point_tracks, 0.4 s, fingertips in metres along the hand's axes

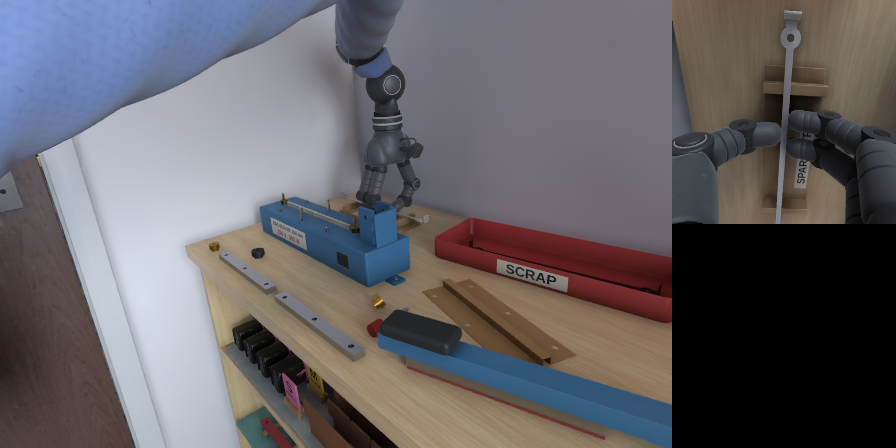R 120 -25 951, 9 93 35, -81 28 -52, 4, tips 0 -14 158, 15 13 160, -15 13 160. Camera 339, -10 -93 -35
0: (388.1, 156.2, 0.909)
1: (395.1, 209.8, 0.958)
2: (386.8, 212.7, 0.945)
3 thumb: (0.000, -0.014, 0.158)
4 index: (0.015, 0.013, 0.160)
5 middle: (-0.015, 0.013, 0.160)

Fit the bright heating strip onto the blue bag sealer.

0: (388.1, 155.8, 0.909)
1: (394.5, 209.7, 0.956)
2: (387.4, 212.1, 0.945)
3 thumb: (0.000, -0.012, 0.159)
4 index: (0.015, 0.008, 0.160)
5 middle: (-0.015, 0.008, 0.160)
